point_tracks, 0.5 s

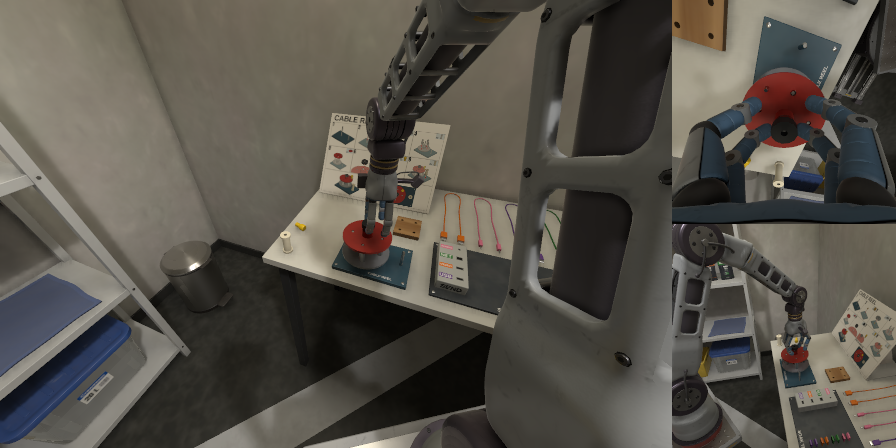R 101 -2 615, 0 78 62, -5 62 -78, 48, tips 18 -32 146, 18 32 146, -18 21 147, -18 -21 148. Base. Head -10 39. Camera 514, 0 -78 -63
0: (380.4, 179.8, 0.540)
1: (373.9, 214.2, 0.641)
2: (376.0, 230.9, 0.589)
3: (0.018, -0.032, 0.146)
4: (0.018, 0.032, 0.146)
5: (-0.018, 0.021, 0.147)
6: (-0.018, -0.021, 0.148)
base: (0.000, 0.000, 0.000)
head: (-0.174, 0.677)

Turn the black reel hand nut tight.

0: (379.6, 181.5, 0.535)
1: (379.0, 216.8, 0.633)
2: (368.7, 231.7, 0.586)
5: (-0.018, -0.004, 0.138)
6: (-0.018, 0.005, 0.138)
